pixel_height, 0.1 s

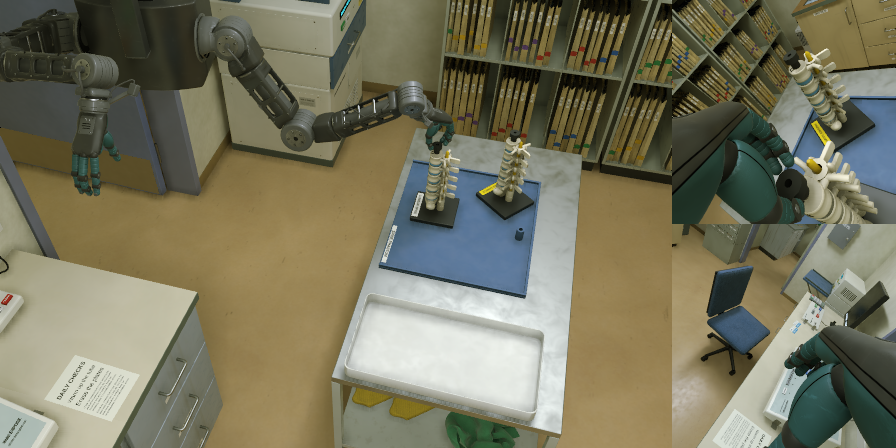R -534 1015 1131, 2 100 -3, -21 -3 -98, 96, tips 15 -12 123, 21 106 124, 4 106 125, -13 107 122. L 275 1313 1574, -1 100 -1, -84 -1 -55, 33, tips 15 -23 124, 23 -71 125, 7 -71 125, -10 -40 66. Base. Camera 1604, -1 72 69, 100 2 0

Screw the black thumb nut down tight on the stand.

R104172589t500500500 L437142291501444501499t500500500i500500500m500501500r500500500 B500500500
